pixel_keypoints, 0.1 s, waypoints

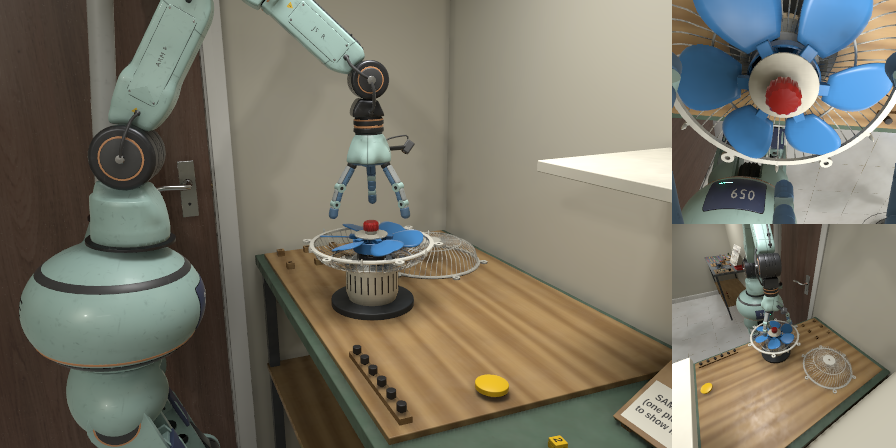R 70 -35 1133, 4 96 27, -12 27 -96, 142, tips 0 -82 147, 71 41 147, -71 41 147. Base. Camera 494, -3 -96 -27

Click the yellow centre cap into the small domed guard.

R532385498t500505501i497498500m503498500 B500501500
